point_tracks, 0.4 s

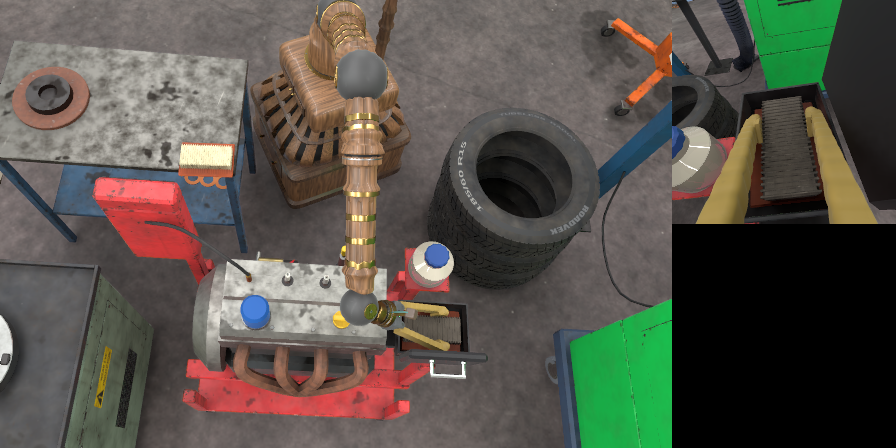R 292 294 1627, 74 29 61, -4 92 -38, 73. Camera 1678, 8 -38 -92
0: (411.2, 320.2, 1.554)
1: (438.8, 311.7, 1.645)
2: (439.7, 344.8, 1.610)

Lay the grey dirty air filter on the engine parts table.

0: (412.8, 318.5, 1.535)
1: (440.7, 312.7, 1.623)
2: (441.5, 340.7, 1.594)
